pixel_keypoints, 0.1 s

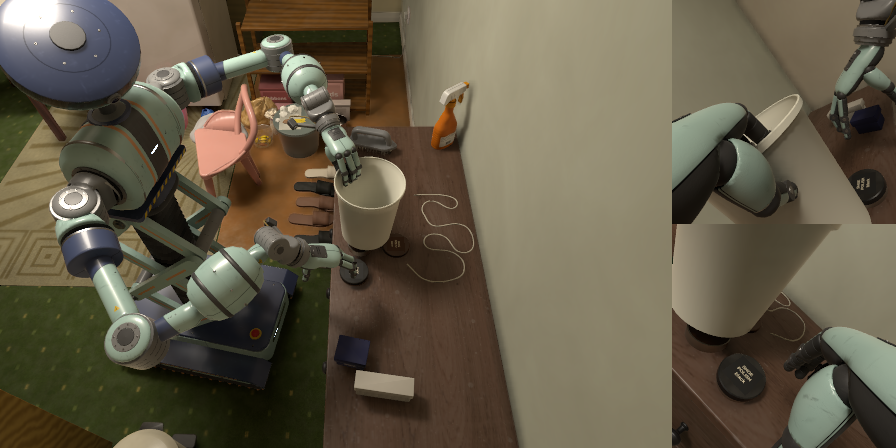R -20 118 1079, 8 59 80, 97 -24 8, 96, tips 15 -10 124, 21 103 125, 4 104 125, -12 104 122. L 24 -115 1140, 24 86 46, -41 -34 85, 0, tips 16 -42 123, 20 -58 124, 2 -50 125, -13 -51 121. Camera 1043, -3 -60 -80

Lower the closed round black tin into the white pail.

R503521539481570532525554538t500500500i500500500m500500500r500500500 L490346527498410525502413525t500481491i500510496m502508495r500501499
